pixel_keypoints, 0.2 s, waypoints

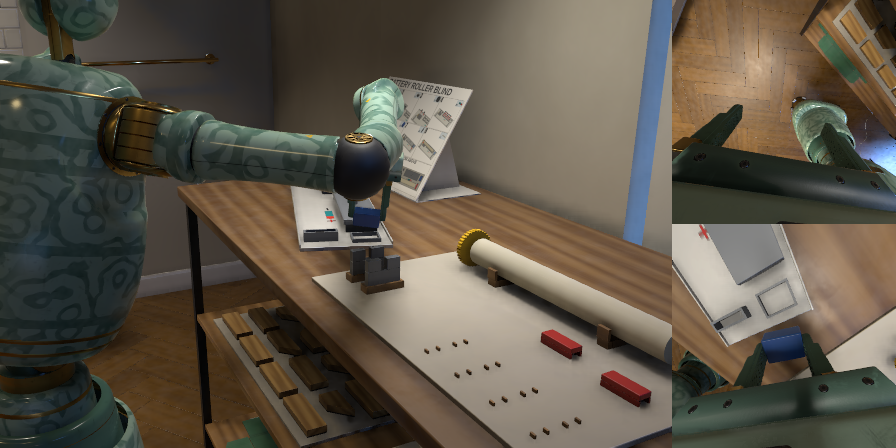R 60 -23 1286, -8 92 38, 99 12 -8, 49. L -628 -165 1604, 1 95 30, 81 17 -56, 110. Base. Camera 442, -1 -95 -30

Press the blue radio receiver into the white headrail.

R535398538514484534543486542 L230319500253400500221391500 B500500500
